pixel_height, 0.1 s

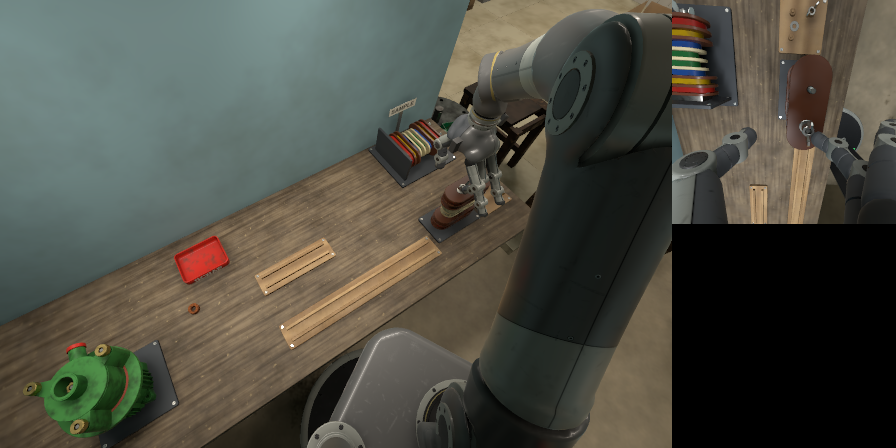R 304 639 514, 0 100 0, 53 0 -85, 73, tips 0 -49 176, 30 122 159, 0 48 178, -30 125 157. Base. Head 29 60. Camera 846, 0 87 50, 100 0 0

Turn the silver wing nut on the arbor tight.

R447173207500500500499t500500500i500504496m500500500r500500500 B500500500
